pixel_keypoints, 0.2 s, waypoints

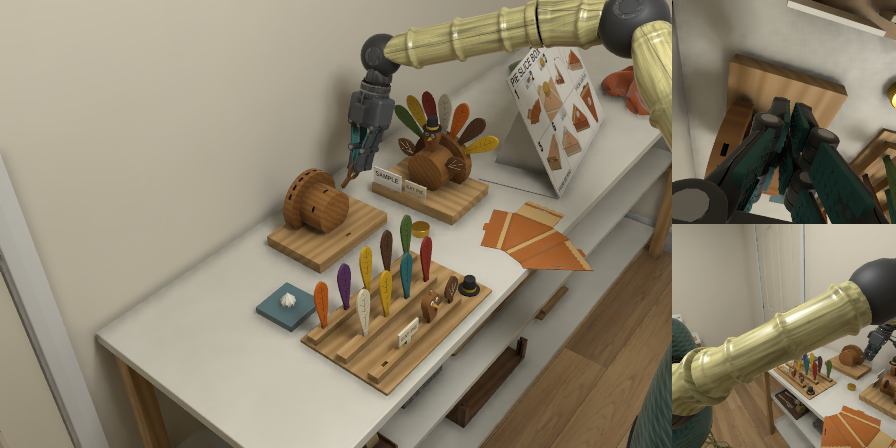R 53 -132 1574, -18 92 36, 75 36 -55, 4. Base. Camera 966, -4 -80 -60

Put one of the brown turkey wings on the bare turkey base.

R532329499519408498525412500
